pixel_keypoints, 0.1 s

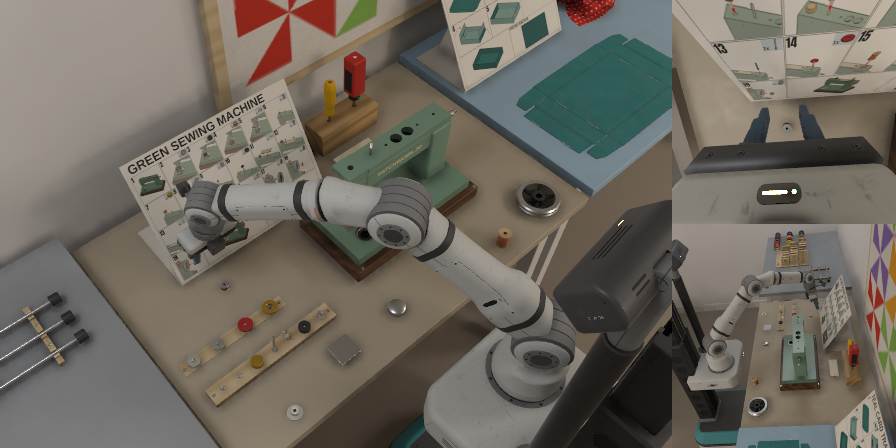R -278 58 1481, -17 43 89, 75 -53 40, 42. Base. Camera 2079, 0 -61 -79

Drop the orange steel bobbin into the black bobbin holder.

R373508501362552502382532500
